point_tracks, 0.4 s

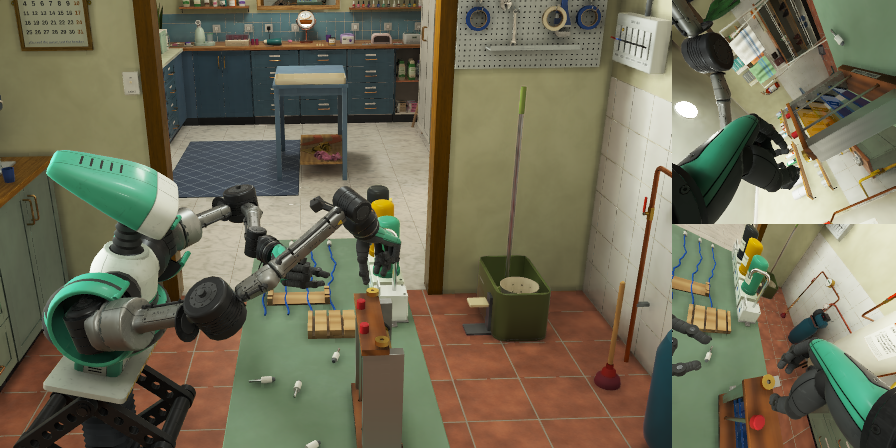R 81 108 1542, 0 93 37, 59 -30 75, 39, tips 15 19 124, 24 74 125, 6 74 125, -10 40 66, -22 39 59. L -34 126 1622, 97 16 -18, 22 -35 91, 15, tips 14 -26 124, 15 -69 125, 6 -43 74, -10 -40 66, -21 -39 60. Base. Camera 984, -1 -93 -37
0: (373.1, 221.4, 1.498)
1: (364.7, 277.6, 1.520)
2: (379.7, 267.9, 1.565)
3: (0.015, 0.019, 0.124)
4: (0.024, 0.074, 0.125)
5: (0.006, 0.074, 0.125)
6: (-0.010, 0.040, 0.066)
7: (-0.022, 0.039, 0.059)
10: (270.3, 269.0, 1.644)
11: (322.2, 274.6, 1.638)
12: (318.5, 281.1, 1.606)
13: (0.014, -0.026, 0.124)
14: (0.015, -0.069, 0.125)
15: (0.006, -0.043, 0.074)
16: (-0.010, -0.040, 0.066)
17: (-0.021, -0.039, 0.060)
base: (0.000, 0.000, 0.000)

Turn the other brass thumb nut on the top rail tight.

0: (372.7, 236.8, 1.518)
1: (364.9, 292.2, 1.539)
2: (378.5, 281.9, 1.585)
7: (-0.021, 0.039, 0.059)
10: (270.3, 269.1, 1.643)
11: (322.2, 274.8, 1.638)
12: (318.5, 281.2, 1.606)
13: (0.015, -0.026, 0.124)
14: (0.015, -0.068, 0.125)
17: (-0.021, -0.039, 0.059)
